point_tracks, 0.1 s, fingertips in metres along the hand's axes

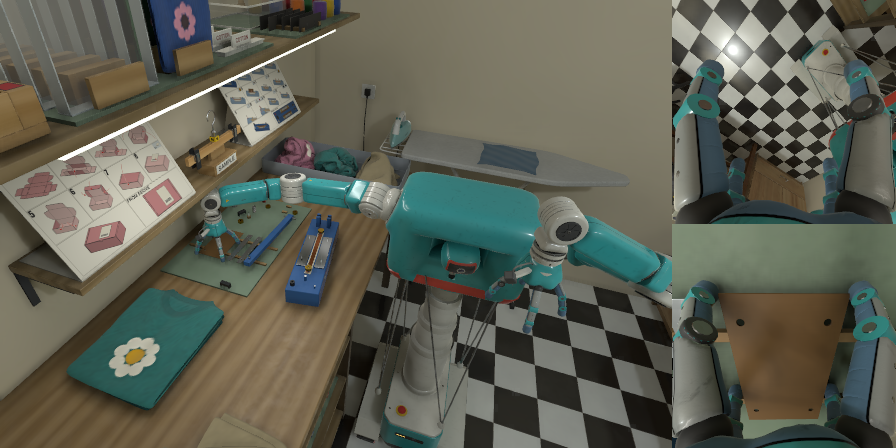R -440 86 1460, -5 80 59, -44 -55 71, 126, tips 0 -76 121, 76 0 121, 0 75 122, -76 0 121. L 404 168 838, -4 82 58, -95 -21 24, 126, tips 0 73 123, 73 0 123, 0 -73 123, -73 0 123. Base. Camera 1773, 4 -81 -58
0: (212.5, 220.0, 1.389)
1: (221.5, 258.1, 1.408)
2: (212.6, 234.9, 1.511)
3 thumb: (0.000, -0.076, 0.121)
4 index: (0.076, 0.000, 0.121)
5 middle: (0.000, 0.075, 0.122)
6 ring: (-0.076, 0.000, 0.121)
10: (543.2, 258.7, 0.769)
11: (488.4, 292.9, 0.855)
12: (561.0, 310.5, 0.821)
13 thumb: (0.000, 0.073, 0.123)
14 index: (0.073, 0.000, 0.123)
15 middle: (0.000, -0.073, 0.123)
16 ring: (-0.073, 0.000, 0.123)
base: (0.000, 0.000, 0.000)

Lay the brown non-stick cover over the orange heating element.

0: (212.5, 220.1, 1.389)
1: (221.3, 257.7, 1.411)
2: (212.7, 235.4, 1.510)
3 thumb: (0.000, -0.072, 0.123)
4 index: (0.073, 0.000, 0.122)
5 middle: (0.000, 0.070, 0.123)
6 ring: (-0.072, 0.000, 0.123)
10: (543.1, 258.5, 0.769)
11: (488.2, 292.8, 0.856)
12: (560.8, 310.4, 0.821)
